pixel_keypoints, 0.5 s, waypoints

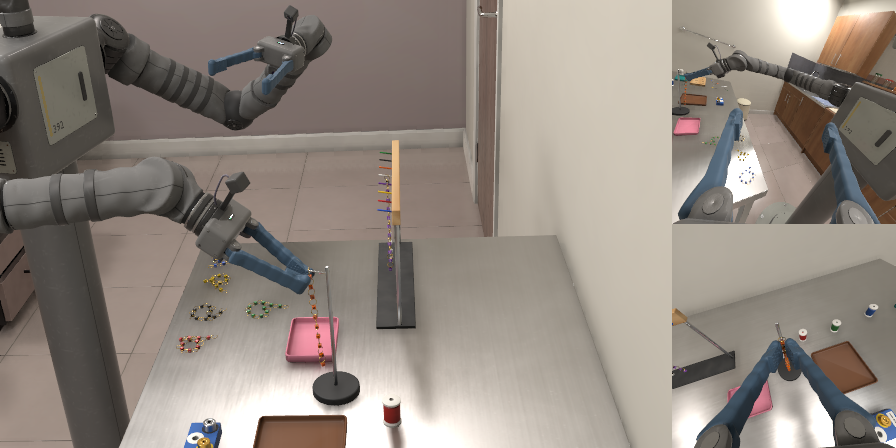R -52 83 1338, 83 55 4, -25 44 -86, 5. L -196 -301 1807, -55 46 -69, -83 -35 43, 124. Camera 871, -6 -89 -44

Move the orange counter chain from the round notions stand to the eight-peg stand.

R377499516444556518439569516 L439250500
